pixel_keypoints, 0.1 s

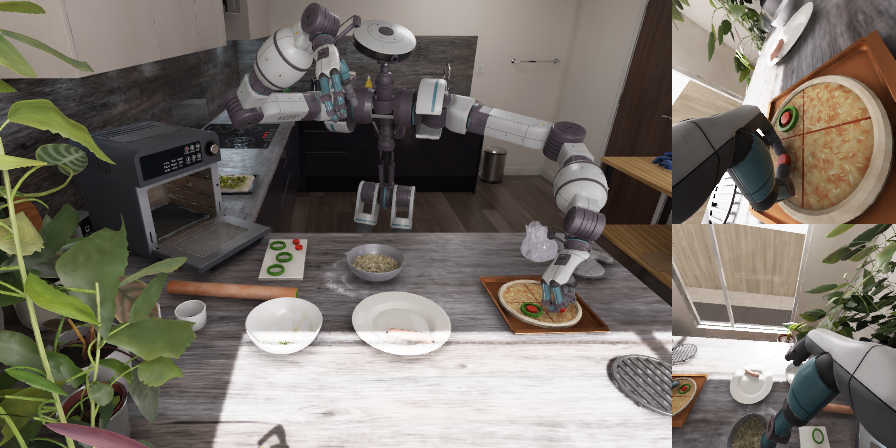R 29 -316 1127, 39 85 34, -29 47 -84, 119, tips 21 -14 152, 30 130 154, 6 130 155. L 627 240 1165, 19 97 15, 83 -24 50, 7, tips 24 -38 133, 27 -74 135, 9 -55 81. Base. Camera 737, 0 -90 -43

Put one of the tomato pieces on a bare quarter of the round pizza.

R492258500t500500500i500500500m500500500 L718566500724626498721629502t501499500i500501500m500501501 B500500500
